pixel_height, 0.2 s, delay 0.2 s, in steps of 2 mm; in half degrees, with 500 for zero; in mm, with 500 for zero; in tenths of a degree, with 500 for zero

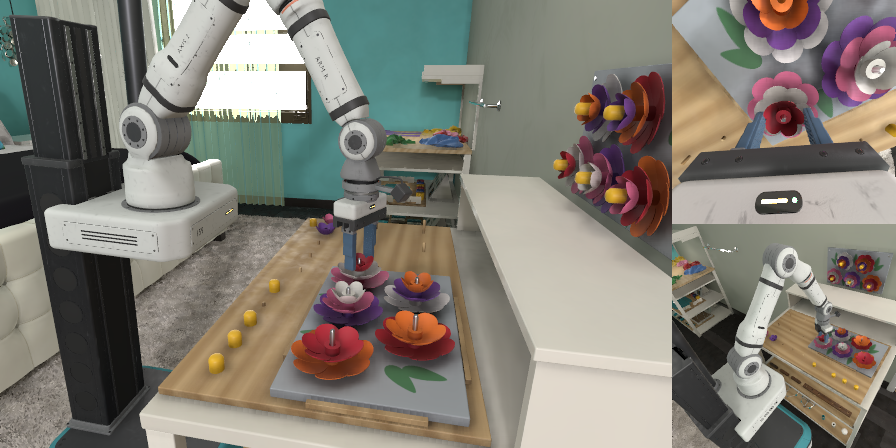R 47 309 724, 0 100 0, -60 0 -80, 53. Base. Camera 1148, 0 32 95, 100 -1 0

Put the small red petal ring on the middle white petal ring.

R359257419500500500515 B500500500
